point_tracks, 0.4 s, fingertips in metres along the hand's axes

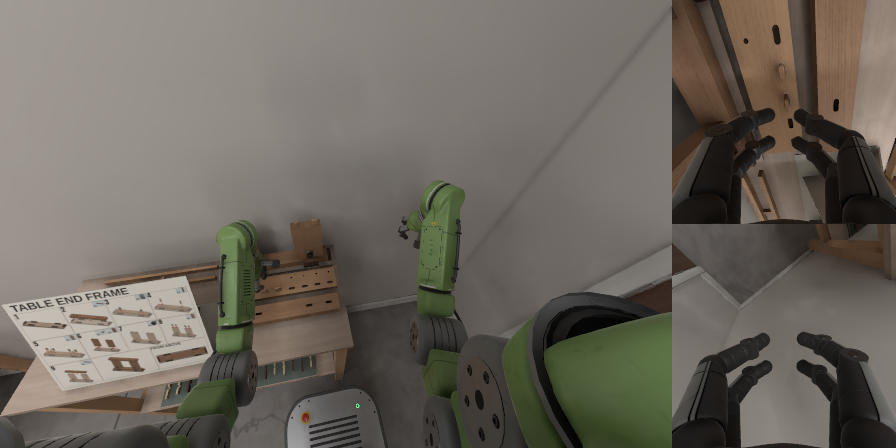R 266 36 760, 6 37 93, -91 -35 20, 29, tips 18 -23 147, 18 22 146, -18 23 146, -18 -23 147. L -268 196 764, -7 64 76, -1 76 -65, 20, tips 18 18 146, 18 -18 146, -18 -18 146, -18 18 146. Base. Camera 1663, 0 -66 -75
0: (424.2, 220.1, 0.649)
1: (420.5, 236.2, 0.755)
2: (406.2, 230.9, 0.765)
3 thumb: (0.018, -0.023, 0.147)
4 index: (0.018, 0.022, 0.146)
5 middle: (-0.018, 0.023, 0.146)
6 ring: (-0.018, -0.023, 0.147)
10: (248.6, 262.6, 0.673)
11: (255.0, 286.0, 0.751)
12: (257.8, 275.1, 0.777)
13 thumb: (0.018, 0.018, 0.146)
14 index: (0.018, -0.018, 0.146)
15 middle: (-0.018, -0.018, 0.146)
16 ring: (-0.018, 0.018, 0.146)
base: (0.000, 0.000, 0.000)

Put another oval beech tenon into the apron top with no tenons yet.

0: (424.0, 220.0, 0.649)
1: (420.4, 236.1, 0.755)
2: (406.0, 230.8, 0.765)
3 thumb: (0.019, -0.024, 0.146)
10: (246.6, 268.4, 0.690)
11: (255.2, 291.4, 0.766)
12: (255.8, 280.8, 0.792)
15 middle: (-0.018, -0.017, 0.147)
16 ring: (-0.018, 0.017, 0.146)
